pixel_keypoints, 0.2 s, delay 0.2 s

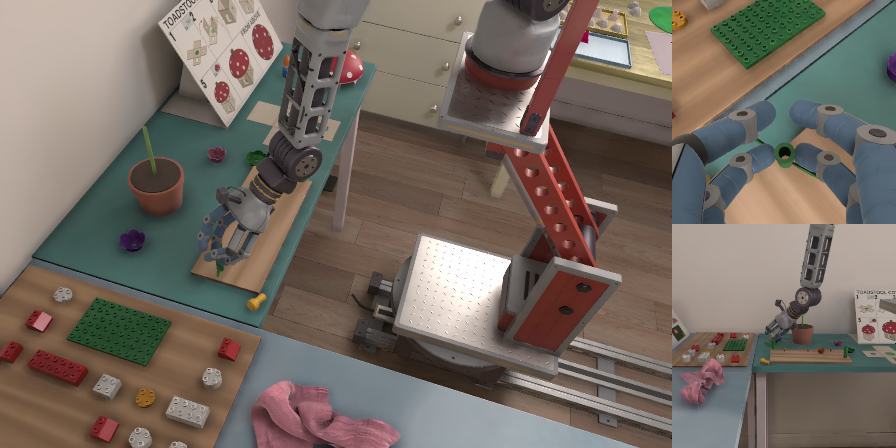R -235 54 1042, -64 72 25, -55 -67 51, 9, tips 18 -13 146, 18 12 145, -18 15 146, -18 -14 146. Camera 938, 8 -65 -76

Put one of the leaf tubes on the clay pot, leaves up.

R414468498379543499374530496t500500500i500500500m500498499r500502499
